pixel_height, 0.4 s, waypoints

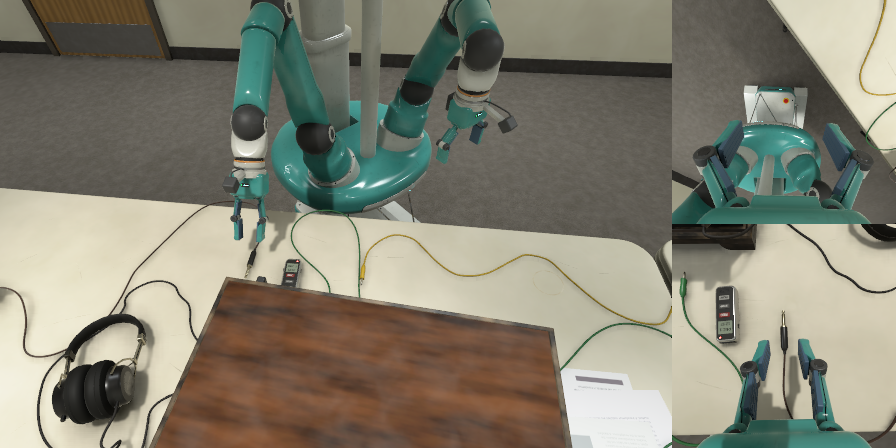R -211 671 565, -8 82 -56, -99 0 14, 36. L 255 591 726, 0 100 0, -80 0 -60, 96. Camera 736, -3 75 66, 100 4 0

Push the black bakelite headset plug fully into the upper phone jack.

R249237056500500501495 L457150145
